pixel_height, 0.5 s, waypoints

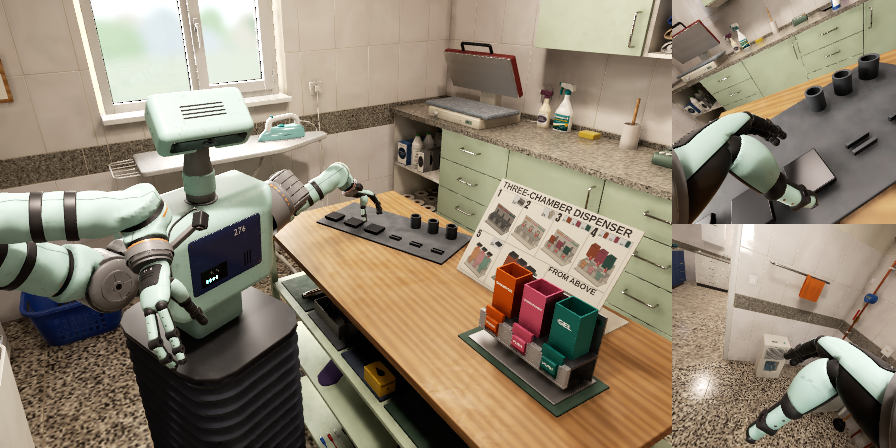R -214 421 534, 46 88 -12, -6 -11 -99, 81, tips 13 -10 103, 18 89 104, 3 90 105. L 106 691 1523, 26 94 -22, -64 0 -77, 72, tips 13 3 104, 18 -81 105, 3 -82 105. Base. Camera 760, -1 43 90, 100 3 0

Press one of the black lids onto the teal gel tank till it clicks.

R190337339500500500500 L373220046i500500500m500500500 B500500500
